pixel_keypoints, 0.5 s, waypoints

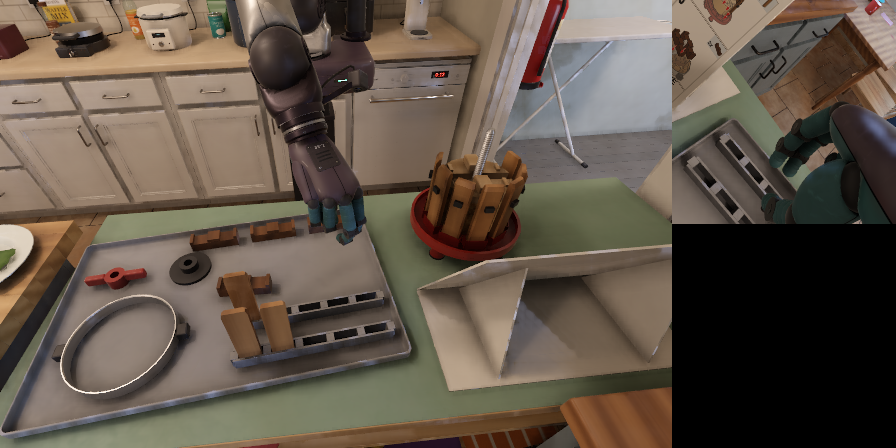R 6 2 505, 3 72 69, 50 58 -64, 22, tips 15 28 124, 23 65 125, 6 65 126, -10 40 66, -21 39 59. Base. Camera 1415, -2 -73 -68

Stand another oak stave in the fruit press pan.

R416510376432588399433621393t500500500i500501500m500500500r500500499l500500500
